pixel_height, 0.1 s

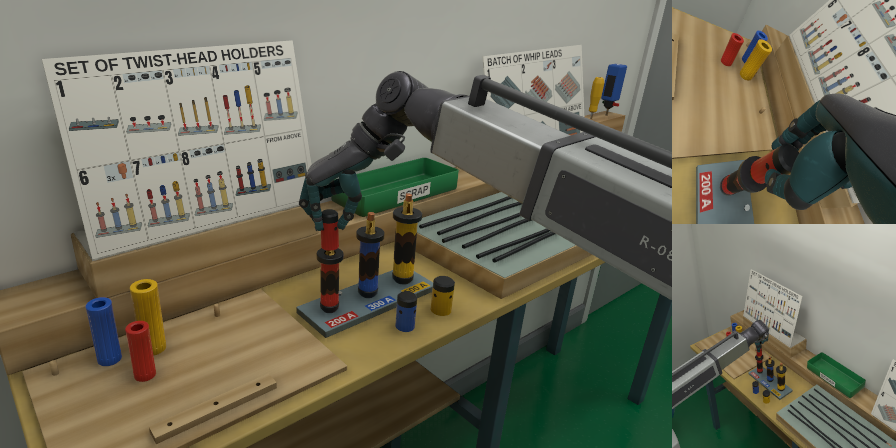R -6 384 824, 0 100 1, -100 0 5, 22, tips 15 29 121, 24 64 123, 6 67 123, -8 28 67, -17 31 58. Base. Camera 572, 1 43 90, 100 -1 0

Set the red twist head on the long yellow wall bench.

R328220189500500500485t501512496i499493498m500494498r500500497l500500499 B500500500
